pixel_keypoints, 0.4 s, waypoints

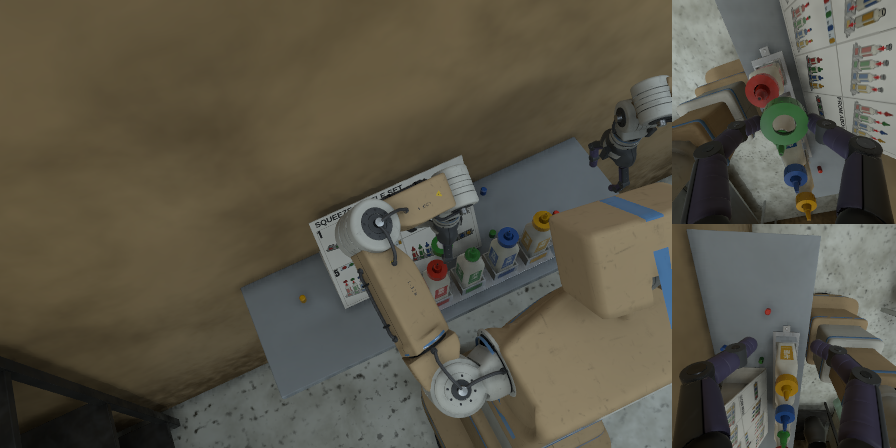R 628 -116 1343, 13 43 89, 40 80 -45, 56, tips 0 -37 146, 0 36 146. L 248 48 1334, 12 43 89, -15 -88 45, 42, tips 0 30 145, 0 -29 146. Base. Camera 2286, -13 -44 -89

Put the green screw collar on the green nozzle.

R780383500754405501775445499t500499500i500500500 L640492500632513497637539502t500477492i500533487
